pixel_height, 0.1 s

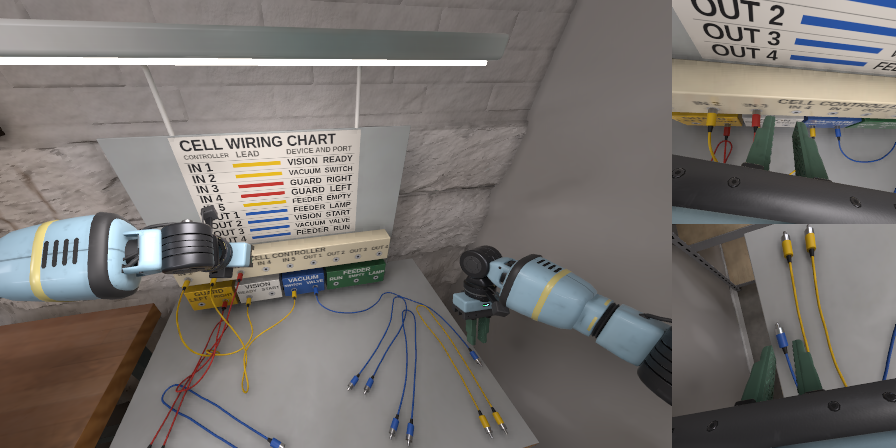R 365 572 314, 6 91 -41, -99 0 -16, 21. L -234 387 409, 0 75 67, 100 -1 1, 21. Base. Head 0 34. Camera 642, 0 56 83, 100 0 0

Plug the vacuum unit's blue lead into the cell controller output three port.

R474340053500496501500 L241259254 B500500500
